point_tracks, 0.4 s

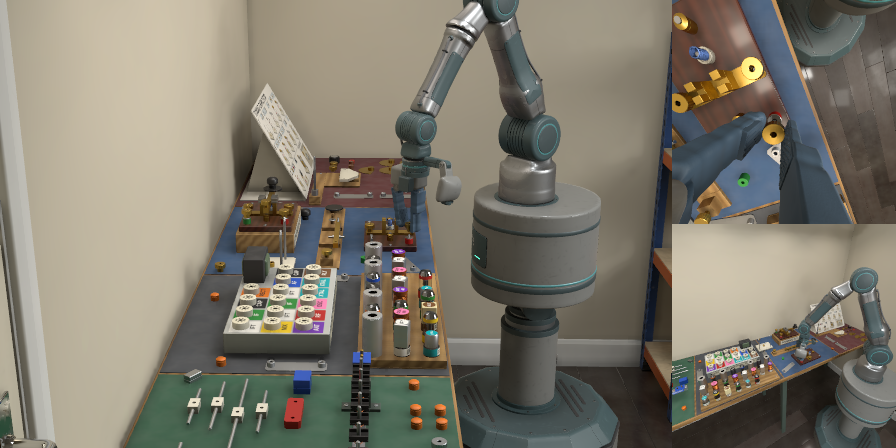R 192 6 2483, 0 95 32, 74 21 -64, 23. Base. Camera 1626, -1 -95 -32
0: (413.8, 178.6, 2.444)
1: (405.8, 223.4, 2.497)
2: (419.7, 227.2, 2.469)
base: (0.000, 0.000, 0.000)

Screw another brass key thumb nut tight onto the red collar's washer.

0: (413.7, 179.2, 2.446)
1: (406.9, 224.3, 2.496)
2: (418.3, 227.4, 2.474)
